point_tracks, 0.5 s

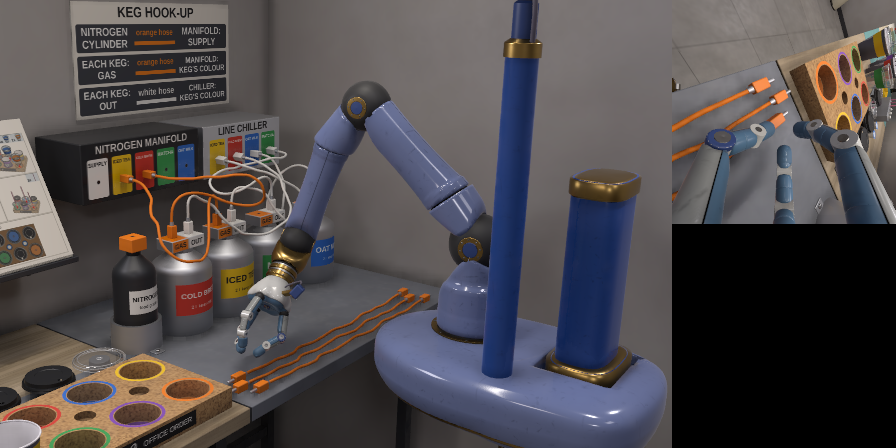R -171 237 1584, -36 81 -47, -91 -41 0, 25, tips 0 -20 146, 17 10 146, -18 10 146. Base. Camera 702, 2 -97 -26
0: (271.9, 292.6, 1.639)
1: (257.8, 349.6, 1.584)
2: (236.8, 340.2, 1.584)
3: (0.000, -0.020, 0.146)
4: (0.017, 0.010, 0.146)
5: (-0.018, 0.010, 0.146)
base: (0.000, 0.000, 0.000)

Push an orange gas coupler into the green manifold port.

0: (271.3, 299.7, 1.645)
1: (256.9, 356.7, 1.589)
2: (236.0, 347.3, 1.590)
5: (-0.017, 0.011, 0.146)
